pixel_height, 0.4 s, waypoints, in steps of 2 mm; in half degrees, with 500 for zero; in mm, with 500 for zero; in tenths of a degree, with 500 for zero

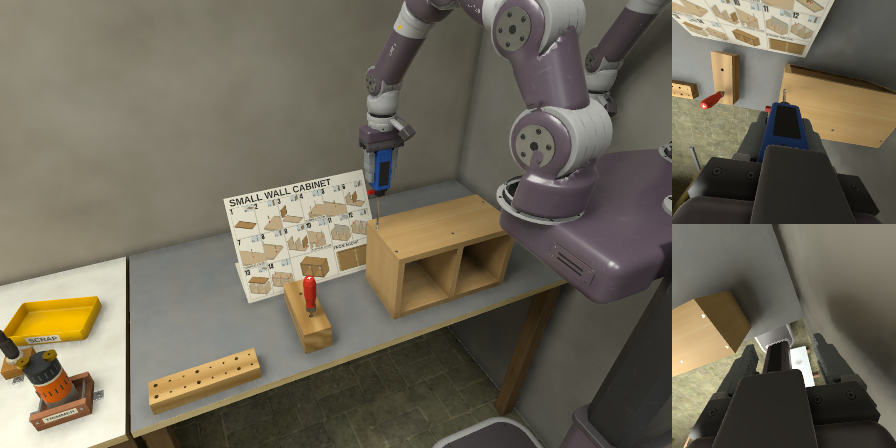R 631 480 1035, 0 100 -1, 99 0 17, 80. L 100 487 910, 1 100 -3, 93 1 38, 46. Base. Camera 1659, -1 57 82, 100 2 0

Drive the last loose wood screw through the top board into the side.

R573146589500500500500 L379179578500501499491 B500500500
